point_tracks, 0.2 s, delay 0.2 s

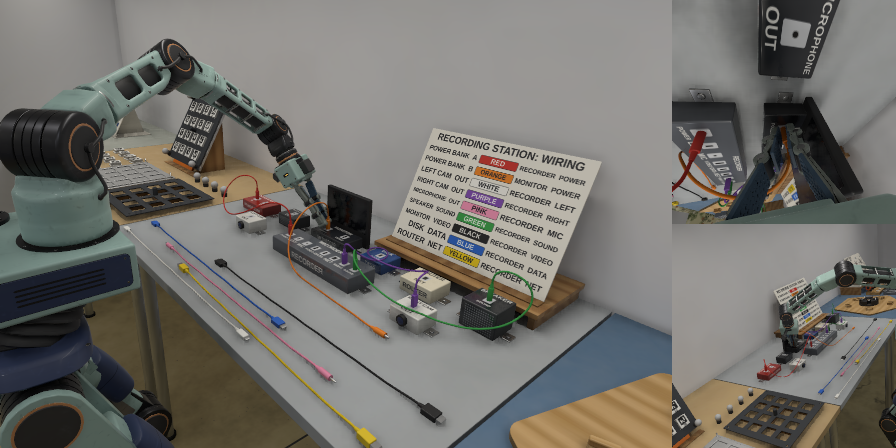R -37 -15 1318, 49 87 8, 46 -34 82, 10. Base. Camera 533, 3 -93 -37
0: (300.1, 180.0, 1.308)
1: (319.0, 219.4, 1.306)
2: (324.2, 215.8, 1.331)
base: (0.000, 0.000, 0.000)

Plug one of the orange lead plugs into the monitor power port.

0: (299.8, 179.6, 1.308)
1: (317.4, 219.9, 1.299)
2: (325.1, 214.6, 1.337)
